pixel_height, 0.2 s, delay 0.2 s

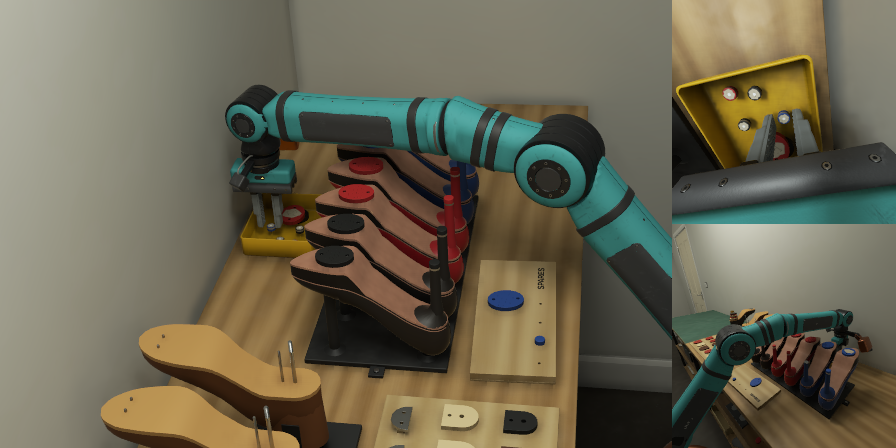R -220 1135 1751, 0 100 0, -98 0 20, 23. Base. Camera 1174, -5 55 83, 100 8 0

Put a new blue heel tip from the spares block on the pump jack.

R270213054 B500500500
